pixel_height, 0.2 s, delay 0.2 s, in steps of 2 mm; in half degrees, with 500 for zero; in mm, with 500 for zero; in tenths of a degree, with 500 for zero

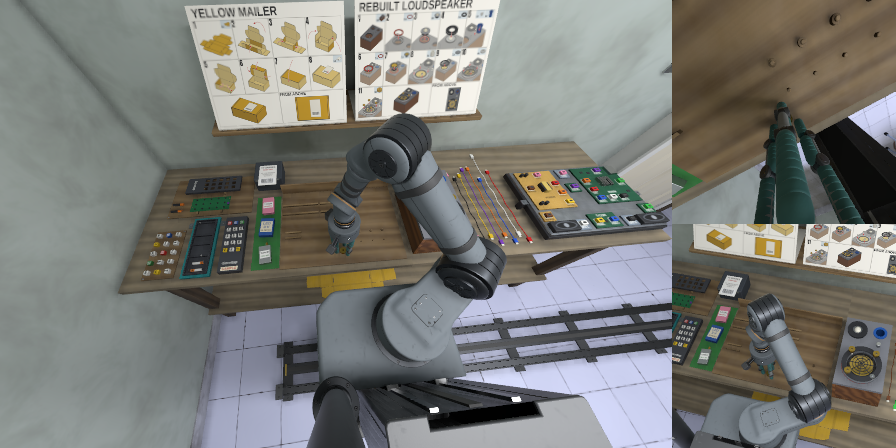R 27 765 363, 1 100 -1, 96 -1 28, 33. Base. Camera 1614, 0 85 53, 100 0 0

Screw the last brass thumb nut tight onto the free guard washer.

R342249421500500500500 B500500500
